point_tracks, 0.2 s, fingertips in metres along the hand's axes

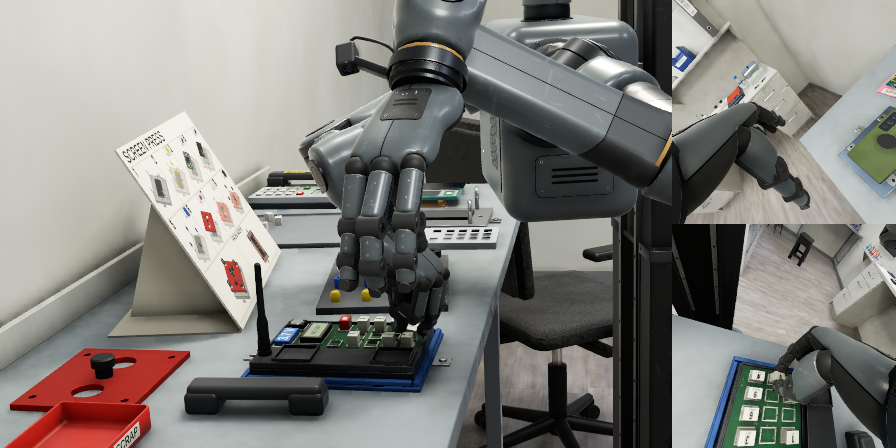R 96 126 1271, -4 92 39, 82 25 -51, 1, tips 16 33 124, 24 57 125, 6 43 69, -13 41 61. L 44 25 811, 8 98 21, 41 -22 88, 96, tips 17 13 122, 29 -106 123, 6 -107 125, -18 -107 121. Base. Camera 460, -6 -97 -23
0: (418.7, 235.7, 1.224)
1: (404.5, 320.9, 1.276)
2: (419.0, 326.1, 1.265)
3 thumb: (0.016, 0.033, 0.124)
4 index: (0.024, 0.057, 0.125)
5 middle: (0.006, 0.043, 0.069)
6 ring: (-0.013, 0.041, 0.061)
10: (380.3, 104.0, 0.786)
11: (415.7, 237.6, 0.862)
12: (362.5, 273.6, 0.759)
13 thumb: (0.017, 0.013, 0.122)
14 index: (0.029, -0.106, 0.123)
15 middle: (0.006, -0.107, 0.125)
16 ring: (-0.018, -0.107, 0.121)
base: (0.000, 0.000, 0.000)

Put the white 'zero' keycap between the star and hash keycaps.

0: (418.9, 236.0, 1.223)
1: (404.7, 321.1, 1.276)
2: (419.3, 326.3, 1.265)
3 thumb: (0.016, 0.032, 0.124)
4 index: (0.024, 0.058, 0.125)
5 middle: (0.006, 0.043, 0.070)
10: (380.4, 104.0, 0.786)
11: (415.8, 237.5, 0.862)
12: (362.6, 273.6, 0.759)
